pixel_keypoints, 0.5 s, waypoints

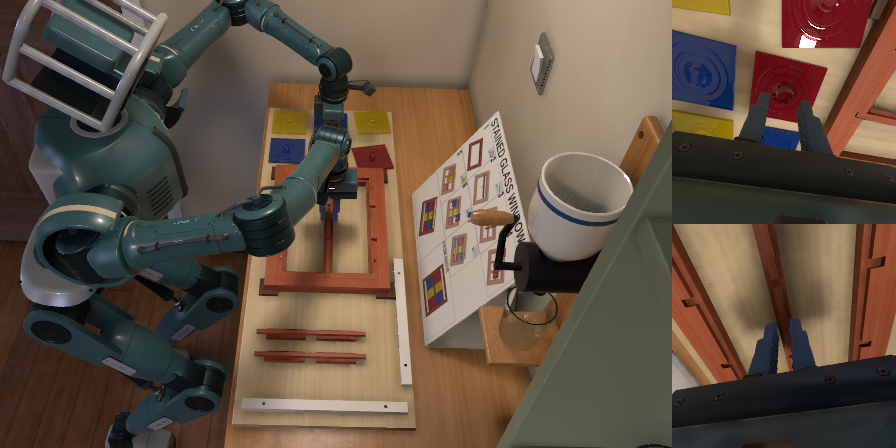R -15 -21 1435, -4 66 75, -100 -1 -4, 15. L -10 -216 1609, -4 67 74, -1 74 -67, 32. Base. Camera 1118, 4 -67 -74

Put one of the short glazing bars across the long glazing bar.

R492485424497539433483549424 L497309500 B500500500
